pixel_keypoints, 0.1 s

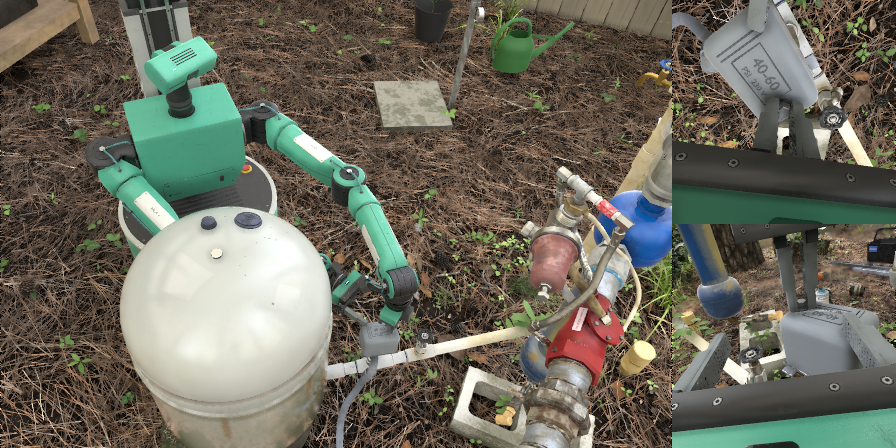R 114 243 1567, 79 52 -32, -60 57 -56, 110. L 159 289 1524, -2 68 74, 53 -62 58, 11. Camera 1731, 4 -66 -75

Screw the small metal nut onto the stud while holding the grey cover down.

R505590502550604502524649504 L560615499560640504551663493
